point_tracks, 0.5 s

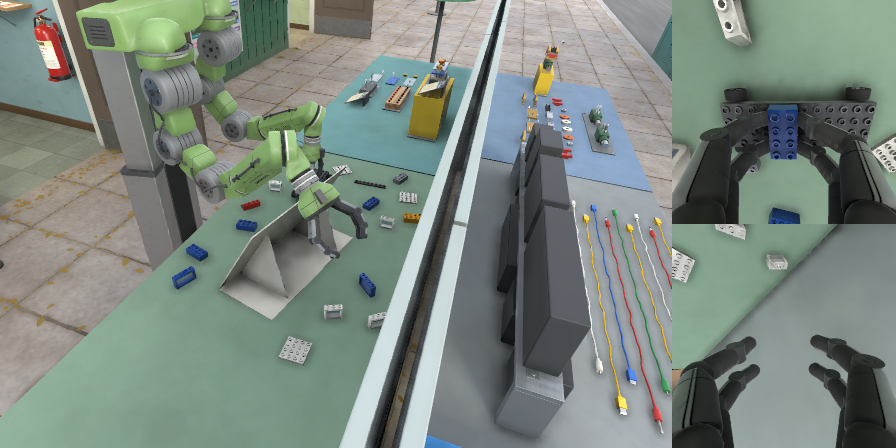R 24 43 932, 56 82 7, 80 -56 22, 60, tips 18 -38 146, 18 38 147, -18 38 147, -18 -38 147. L -94 -171 1567, -6 80 60, 38 -54 76, 24, tips 19 19 146, 18 -22 146, -18 -20 146, -18 20 145. Base. Camera 880, 5 -79 -61
0: (315.6, 197.8, 0.923)
1: (331.6, 252.4, 0.923)
2: (359.8, 232.0, 0.940)
3: (0.018, -0.038, 0.146)
4: (0.018, 0.038, 0.147)
5: (-0.018, 0.038, 0.147)
6: (-0.018, -0.038, 0.147)
10: (310.8, 149.0, 1.496)
11: (312.5, 175.1, 1.584)
12: (307.5, 180.5, 1.551)
13: (0.019, 0.019, 0.146)
14: (0.018, -0.022, 0.146)
15: (-0.018, -0.020, 0.146)
16: (-0.018, 0.020, 0.145)
base: (0.000, 0.000, 0.000)

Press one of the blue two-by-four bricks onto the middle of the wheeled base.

0: (315.5, 197.8, 0.923)
1: (331.5, 252.5, 0.922)
2: (359.7, 232.1, 0.940)
3: (0.018, -0.038, 0.147)
10: (309.9, 153.4, 1.508)
11: (310.9, 180.1, 1.590)
12: (307.7, 183.7, 1.568)
13: (0.019, -0.013, 0.128)
14: (0.018, 0.023, 0.119)
15: (-0.018, 0.025, 0.117)
16: (-0.018, -0.023, 0.119)
